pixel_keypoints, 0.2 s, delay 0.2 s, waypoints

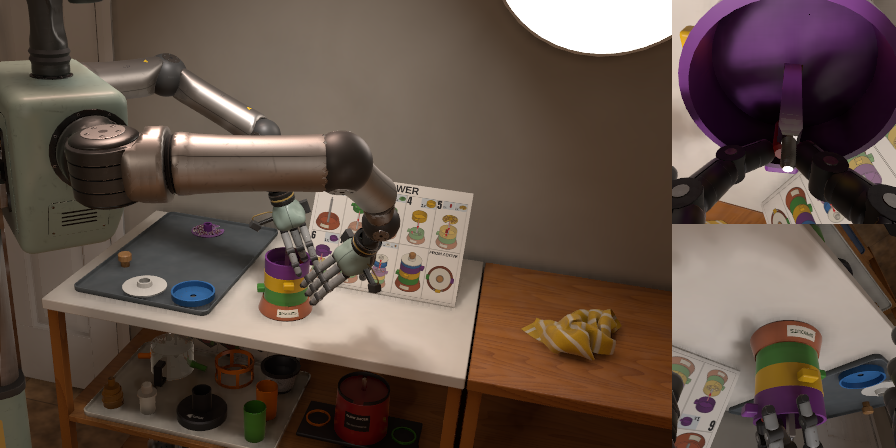R 4 131 1645, -37 58 73, -80 19 -56, 126, tips 0 -75 145, 23 74 147, 0 74 147, -23 74 147. L -82 73 1811, 29 87 41, -18 -37 91, 10, tips 0 14 145, 23 -77 145, 0 -13 146, -23 -78 145. Base. Camera 937, 6 -92 -39

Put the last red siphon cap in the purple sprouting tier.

R522542500t500500500i500500500m500500500r500500500 L451480500465541498467547503t500494498i500500500m500510496r500500500 B500500500
